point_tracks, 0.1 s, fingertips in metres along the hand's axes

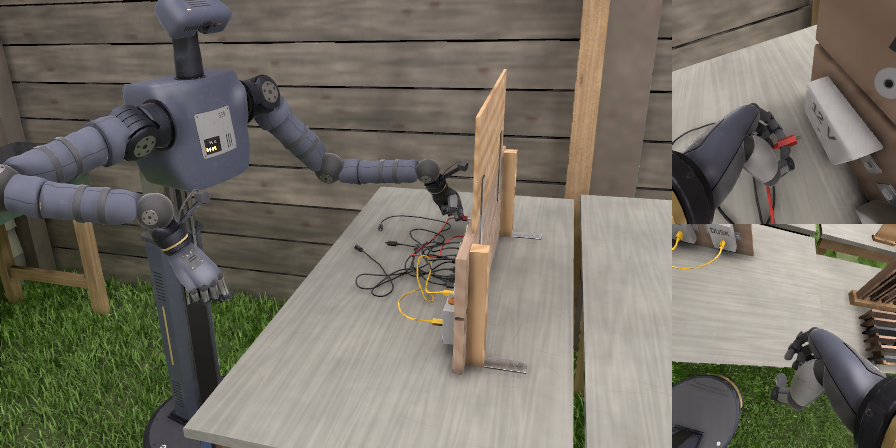R -263 149 1343, 2 68 74, 75 48 -45, 13, tips 18 27 106, 17 67 108, 6 43 74, -10 40 66, -21 39 60. L 398 -8 2007, 39 92 7, -33 21 -92, 2, tips 18 -34 106, 19 -57 107, 6 -45 62, -10 -43 55, -22 -42 50. Base. Camera 828, -5 -92 -38
0: (201.1, 257.2, 1.254)
1: (205.6, 289.1, 1.350)
2: (216.1, 297.5, 1.335)
3 thumb: (0.018, 0.027, 0.106)
4 index: (0.017, 0.067, 0.108)
5 middle: (0.006, 0.043, 0.074)
6 ring: (-0.010, 0.040, 0.066)
7 little: (-0.021, 0.039, 0.060)
10: (446.3, 185.6, 1.998)
11: (460.1, 221.3, 1.997)
12: (461.1, 219.8, 2.017)
13 thumb: (0.018, -0.034, 0.106)
14 index: (0.019, -0.057, 0.107)
15 middle: (0.006, -0.045, 0.062)
16 ring: (-0.010, -0.043, 0.055)
17 little: (-0.022, -0.042, 0.050)
base: (0.000, 0.000, 0.000)

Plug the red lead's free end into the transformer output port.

0: (201.2, 257.3, 1.254)
1: (205.7, 289.2, 1.350)
2: (216.1, 297.5, 1.335)
5 middle: (0.006, 0.044, 0.074)
6 ring: (-0.010, 0.041, 0.066)
10: (446.6, 185.7, 1.998)
11: (460.5, 221.3, 1.998)
12: (461.4, 220.0, 2.016)
13 thumb: (0.019, -0.045, 0.101)
14 index: (0.021, -0.047, 0.103)
15 middle: (0.006, -0.045, 0.063)
16 ring: (-0.010, -0.044, 0.055)
17 little: (-0.022, -0.042, 0.051)
